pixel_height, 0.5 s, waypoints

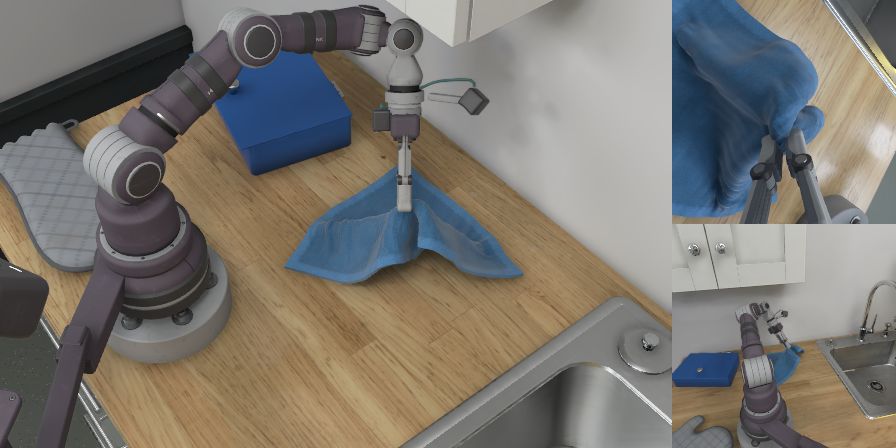R 59 777 752, -1 85 -53, -2 -53 -85, 4. Camera 902, -2 74 67, 100 3 0

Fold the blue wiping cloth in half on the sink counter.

R402202097509500500502
